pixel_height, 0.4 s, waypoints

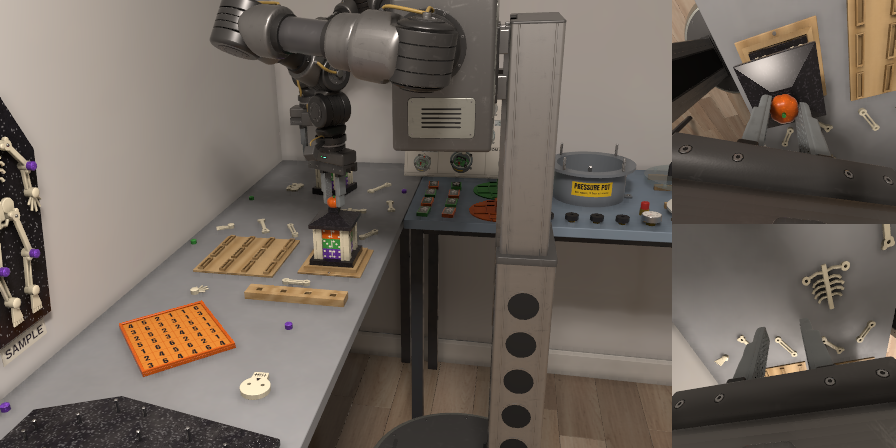R -84 468 1749, 0 100 -1, 97 0 -26, 36. L -28 495 1405, 0 100 0, -72 0 69, 29. Base. Camera 655, -2 37 93, 100 5 0

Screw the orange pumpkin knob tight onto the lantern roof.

R313149188 L334199158500584500496 B500500500
